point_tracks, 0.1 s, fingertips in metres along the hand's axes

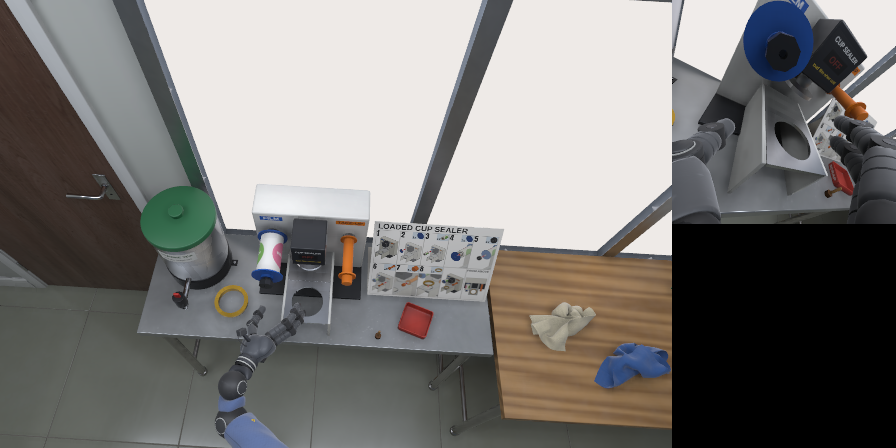R -175 270 1431, 40 -63 66, 82 -9 -57, 130, tips 0 -77 176, 15 75 178, -15 75 178. Base. Camera 1550, 3 -50 -86
0: (258.5, 342.0, 1.352)
1: (260.6, 310.2, 1.474)
2: (297.0, 311.2, 1.388)
3 thumb: (0.000, -0.077, 0.176)
4 index: (0.015, 0.075, 0.178)
5 middle: (-0.015, 0.075, 0.178)
base: (0.000, 0.000, 0.000)

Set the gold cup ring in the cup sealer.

0: (242.1, 339.1, 1.368)
1: (245.5, 309.1, 1.493)
2: (282.3, 311.8, 1.414)
5 middle: (-0.015, 0.076, 0.178)
base: (0.000, 0.000, 0.001)
